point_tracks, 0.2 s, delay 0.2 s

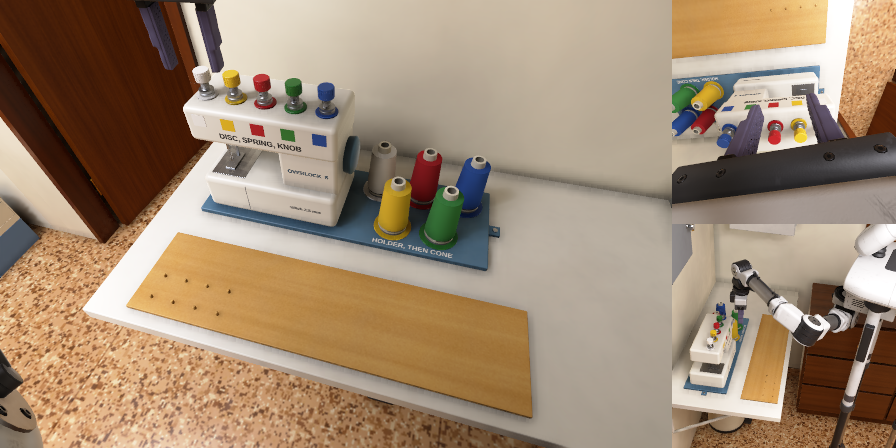R -181 -208 477, 1 65 76, -99 -10 9, 51. Base. Camera 588, -1 -65 -76
0: (156.1, -58.0, 0.385)
1: (218.5, 59.3, 0.473)
2: (164.5, 56.2, 0.480)
base: (0.000, 0.000, 0.000)

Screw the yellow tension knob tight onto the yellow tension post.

0: (147.3, -50.2, 0.372)
1: (220.9, 69.1, 0.460)
2: (149.7, 66.0, 0.466)
